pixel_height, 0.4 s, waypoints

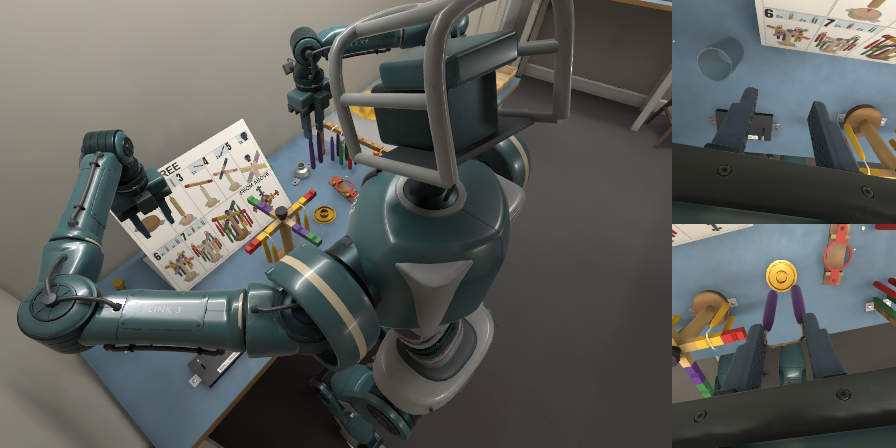R -72 547 776, 0 100 0, 62 0 78, 33. L -408 595 510, 0 100 0, 70 -1 71, 46. Base. Camera 851, -2 76 65, 100 3 0

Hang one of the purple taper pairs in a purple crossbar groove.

R270156314500500500498 L156224256 B500500500
